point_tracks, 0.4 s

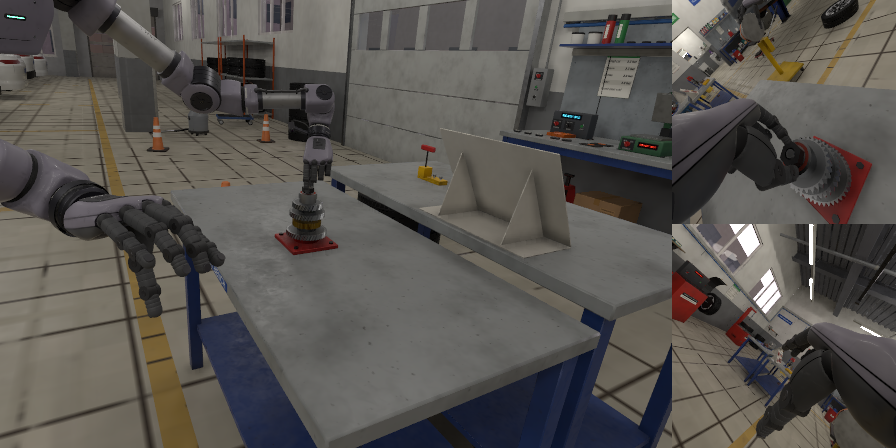R -166 63 454, 54 83 -12, 67 -51 -54, 96, tips 15 -12 123, 26 105 124, 5 106 125, -16 106 122, -40 102 103. L -71 -101 1190, -6 93 35, 0 -35 94, 18, tips 14 -23 124, 22 -65 125, 5 -45 62, -12 -43 56, -28 -40 51. Base. Camera 484, 7 -94 -34
0: (122.9, 189.2, 0.468)
1: (152.8, 305.8, 0.485)
2: (205.3, 257.3, 0.422)
3: (0.015, -0.012, 0.123)
4: (0.026, 0.105, 0.124)
5: (0.005, 0.106, 0.125)
6: (-0.016, 0.106, 0.122)
7: (-0.040, 0.102, 0.103)
10: (311.1, 142.9, 1.147)
11: (309.5, 184.5, 1.207)
12: (308.8, 188.2, 1.172)
13: (0.014, -0.023, 0.124)
14: (0.022, -0.065, 0.125)
15: (0.005, -0.045, 0.062)
16: (-0.012, -0.043, 0.056)
17: (-0.028, -0.040, 0.051)
base: (0.000, 0.000, 0.000)

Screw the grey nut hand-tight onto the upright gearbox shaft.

0: (122.7, 189.3, 0.469)
1: (152.6, 305.8, 0.485)
2: (205.0, 257.4, 0.422)
10: (311.3, 142.9, 1.152)
11: (304.2, 184.1, 1.211)
12: (314.5, 188.4, 1.176)
13: (0.015, -0.014, 0.124)
14: (0.023, -0.077, 0.125)
15: (0.005, -0.044, 0.067)
16: (-0.012, -0.042, 0.060)
17: (-0.028, -0.039, 0.054)
